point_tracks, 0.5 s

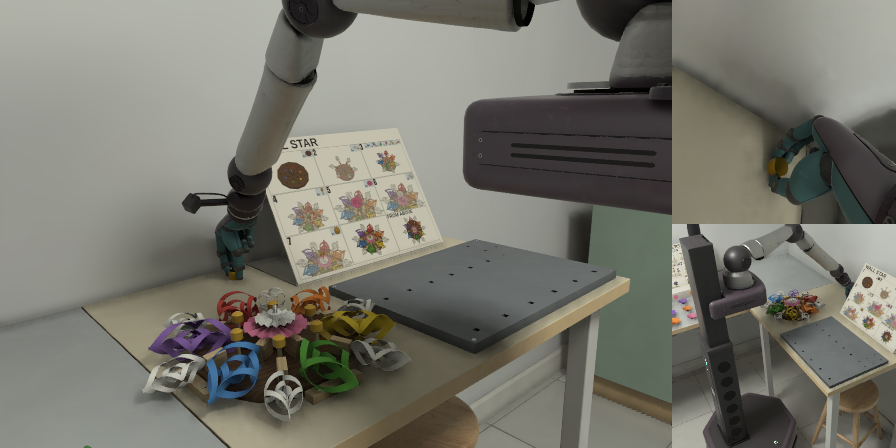R -201 91 1072, 9 96 28, -52 -19 83, 21, tips 15 26 125, 24 61 126, 6 62 125, -10 40 66, -21 39 59. Base. Camera 339, -3 -97 -24
0: (225.1, 210.9, 1.039)
1: (237.6, 271.7, 1.055)
2: (230.2, 266.3, 1.088)
3: (0.015, 0.026, 0.125)
4: (0.024, 0.061, 0.126)
5: (0.006, 0.062, 0.125)
6: (-0.010, 0.040, 0.066)
7: (-0.021, 0.039, 0.059)
base: (0.000, 0.000, 0.000)

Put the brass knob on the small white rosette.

0: (223.9, 196.5, 1.032)
1: (234.8, 256.8, 1.055)
2: (230.7, 254.0, 1.074)
3: (0.017, 0.042, 0.120)
4: (0.023, 0.056, 0.123)
5: (0.006, 0.054, 0.123)
6: (-0.010, 0.040, 0.060)
7: (-0.020, 0.040, 0.055)
